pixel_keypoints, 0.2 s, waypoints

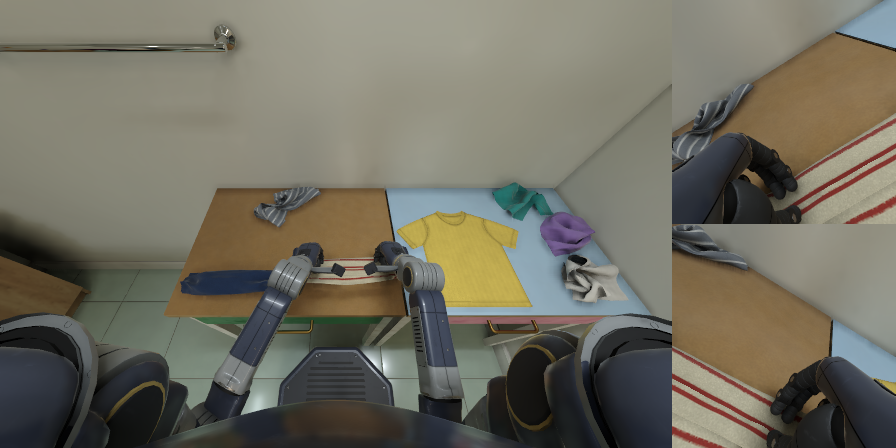R 137 126 708, -16 53 83, 1 -84 54, 13, tips 15 33 124, 24 61 125, 7 60 125, -10 40 66, -21 39 60. L -54 130 704, 15 53 83, 1 84 -54, 12, tips 15 -33 124, 23 -60 125, 6 -61 125, -10 -41 66, -21 -39 60. Base. Head 0 54. Camera 1448, 0 -58 -81

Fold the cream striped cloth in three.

R556533499542563503542553496t501508498i500497499m500496499r500500497l500500497 L472535499482569496482551503t500500500i500500500m500501500r500500500l501500499 B500499500 E499500
